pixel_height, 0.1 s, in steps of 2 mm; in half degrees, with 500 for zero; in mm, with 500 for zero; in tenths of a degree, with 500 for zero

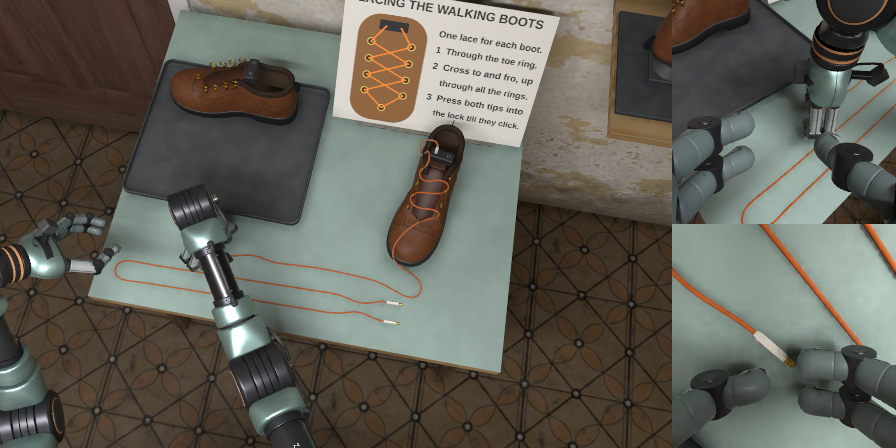R -239 1367 471, 1 100 0, -73 0 -68, 14, tips 0 -16 129, 12 15 130, -12 15 130. L -398 1164 425, 65 59 48, 61 -4 -79, 36, tips 0 27 146, 12 -26 147, -12 -26 146. Base. Camera 2144, 1 93 36, 100 -1 0

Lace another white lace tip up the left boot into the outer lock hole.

R212251388500500500499t500500501i500500500m500500500 Lt500500500i500500500m500500500 B500500500
